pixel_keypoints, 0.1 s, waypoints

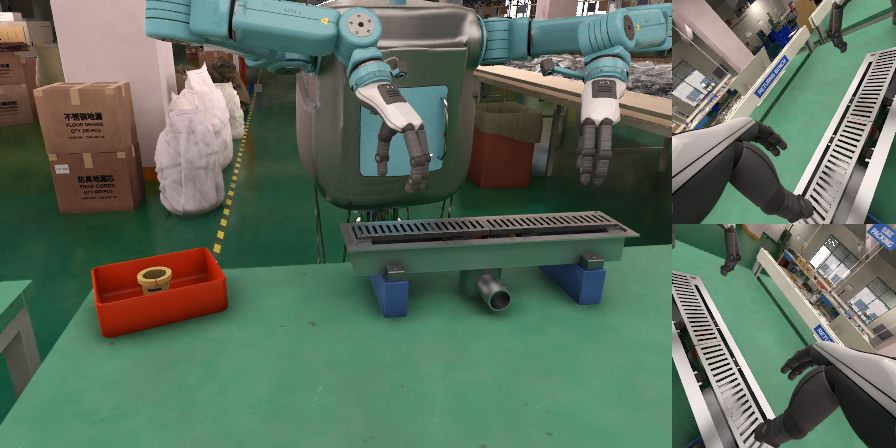R 96 -75 800, 1 93 36, 47 32 -82, 76, tips 15 1 124, 22 92 126, 4 92 125. L 395 -88 828, 1 93 36, 28 -35 89, 75, tips 15 -2 124, 22 -92 125, 4 -92 125. Base. Camera 438, -1 -93 -36

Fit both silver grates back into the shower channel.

done
